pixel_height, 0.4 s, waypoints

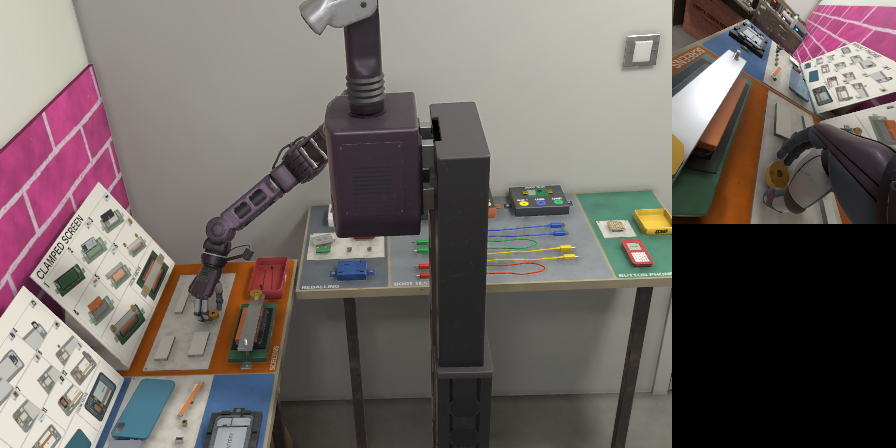R -384 1056 1391, -1 100 -1, -47 -1 -88, 37, tips 12 14 105, 20 64 105, 5 64 106, -8 34 55, -18 33 50. Base. Camera 1072, -4 51 86, 100 8 0

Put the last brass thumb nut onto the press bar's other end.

R212312015500500500490t500505500i500495500m500494500r500500499l500500500 B500500500
